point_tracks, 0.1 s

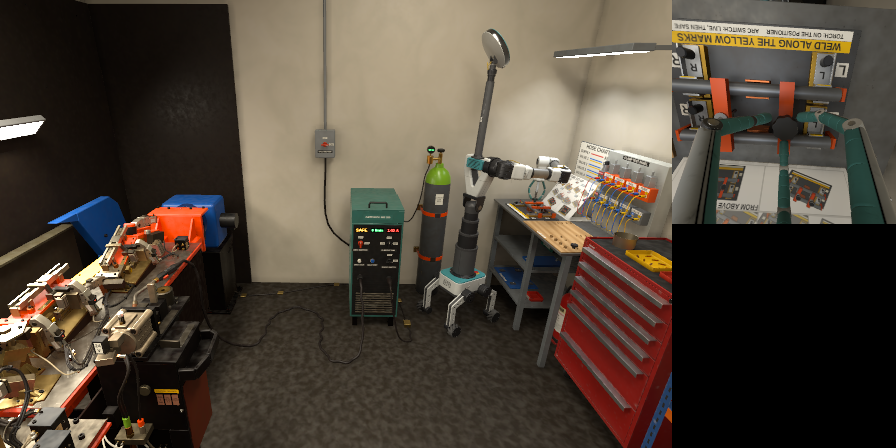R 1543 -195 2964, -1 93 36, 47 -32 83, 45, tips 0 -28 200, 25 14 199, -26 15 199. Base. Camera 1830, 0 -93 -36
0: (537.0, 182.8, 2.921)
1: (533.8, 198.9, 2.938)
2: (534.1, 196.7, 2.991)
3: (0.000, -0.028, 0.200)
4: (0.025, 0.014, 0.199)
5: (-0.026, 0.015, 0.199)
base: (0.000, 0.000, 0.000)

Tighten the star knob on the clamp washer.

0: (537.0, 182.8, 2.921)
1: (533.8, 198.8, 2.941)
2: (534.1, 196.9, 2.988)
3: (0.000, -0.023, 0.200)
4: (0.021, 0.012, 0.199)
5: (-0.022, 0.013, 0.199)
